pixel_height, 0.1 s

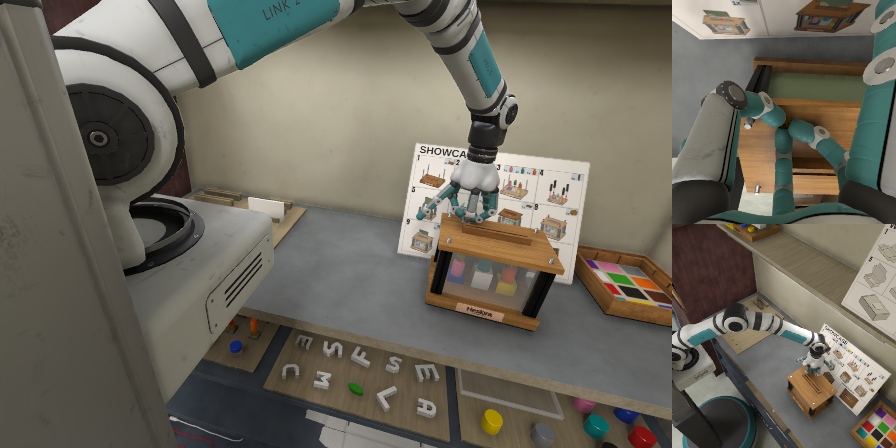R 330 324 680, 0 100 0, 35 0 -94, 8, tips 0 -12 132, 103 -33 137, 7 10 132, -7 10 132, -103 -33 138. Base. Camera 486, 3 46 89, 100 -6 0

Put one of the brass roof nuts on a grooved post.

R462220160500500500492t500514488i494502504m492489489r508489489l503501502 B500500500
